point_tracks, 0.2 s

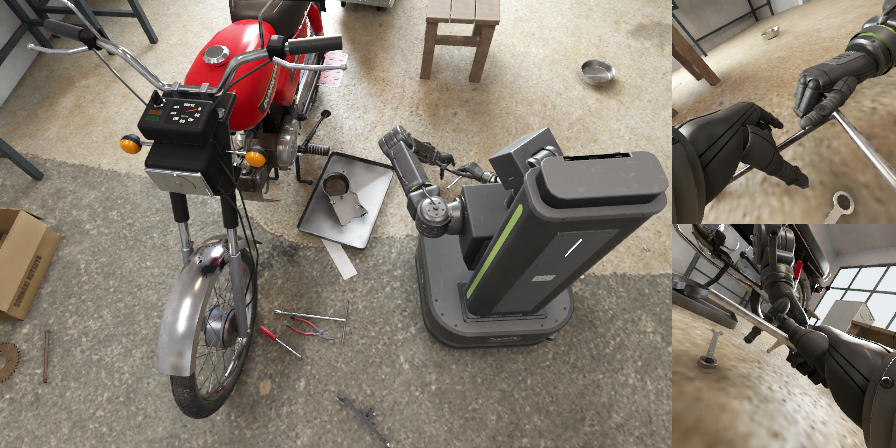R 512 -207 1786, -53 9 84, -54 -80 -26, 0, tips 56 80 66, 19 40 56, 4 42 53, -10 38 47, -25 38 45. L 471 -223 1784, 31 63 72, -66 68 -31, 49, tips 12 2 106, 13 -83 106, 5 -37 60, -8 -34 52, -18 -33 46. Base. Camera 1551, -7 -47 -88
0: (479.7, 168.3, 1.685)
1: (457.5, 176.0, 1.789)
2: (455.2, 172.0, 1.784)
3: (0.056, 0.080, 0.066)
4: (0.019, 0.040, 0.056)
5: (0.004, 0.042, 0.053)
6: (-0.010, 0.038, 0.047)
7: (-0.025, 0.038, 0.045)
10: (443.1, 148.6, 1.699)
11: (442.0, 175.3, 1.774)
12: (451.5, 164.8, 1.795)
13: (0.012, 0.002, 0.106)
14: (0.013, -0.083, 0.106)
15: (0.005, -0.037, 0.060)
16: (-0.008, -0.034, 0.052)
17: (-0.018, -0.033, 0.046)
base: (0.000, 0.000, 0.000)

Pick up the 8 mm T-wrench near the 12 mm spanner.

0: (479.6, 168.2, 1.685)
1: (457.5, 175.9, 1.789)
2: (455.2, 171.9, 1.784)
3: (0.054, 0.080, 0.067)
4: (0.020, 0.041, 0.052)
5: (0.004, 0.043, 0.049)
6: (-0.010, 0.039, 0.044)
10: (443.1, 148.5, 1.698)
11: (441.2, 176.0, 1.772)
12: (452.2, 163.9, 1.797)
13: (0.013, 0.010, 0.103)
14: (0.013, -0.089, 0.104)
15: (0.005, -0.037, 0.063)
16: (-0.008, -0.034, 0.054)
17: (-0.017, -0.033, 0.049)
